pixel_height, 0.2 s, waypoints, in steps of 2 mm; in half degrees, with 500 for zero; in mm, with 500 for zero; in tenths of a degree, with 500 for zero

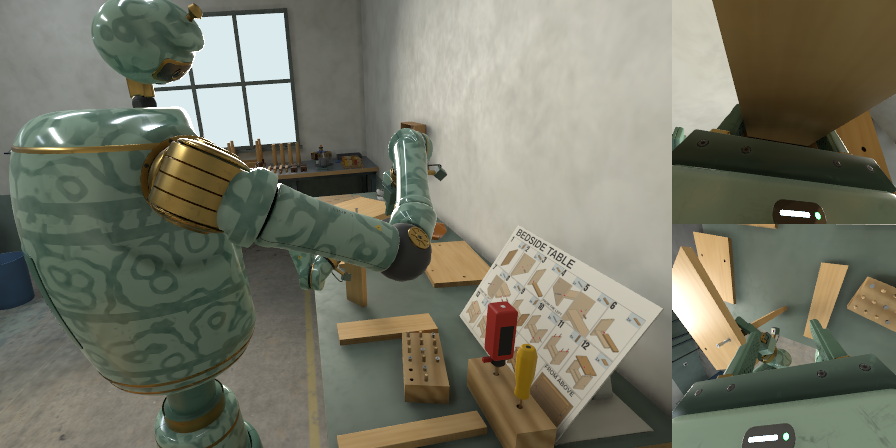R 136 307 894, -7 90 42, 41 41 -81, 69. L 44 373 1062, 67 -47 58, -65 1 76, 76. Base. Camera 1443, -2 32 95, 100 7 0

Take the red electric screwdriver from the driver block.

R412229563498530518500 L358225535501500500490 B500500500
